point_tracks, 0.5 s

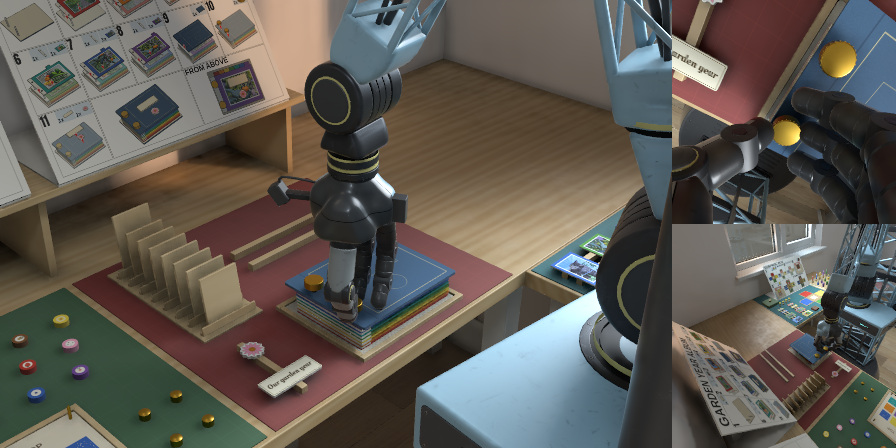R 20 91 1187, 0 86 50, 29 -48 83, 20, tips 0 -20 176, 30 15 177, 0 23 179, -30 15 177. Camera 747, 0 -86 -50
0: (351.8, 212.3, 1.127)
1: (346.9, 304.7, 1.171)
2: (355.6, 287.1, 1.204)
3: (0.000, -0.020, 0.176)
4: (0.030, 0.015, 0.177)
5: (0.000, 0.023, 0.179)
6: (-0.030, 0.015, 0.177)

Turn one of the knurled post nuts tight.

0: (350.7, 211.3, 1.128)
1: (341.6, 297.9, 1.183)
2: (358.9, 291.9, 1.194)
3: (0.000, -0.013, 0.173)
4: (0.030, 0.015, 0.176)
5: (0.000, 0.014, 0.176)
6: (-0.030, 0.014, 0.177)
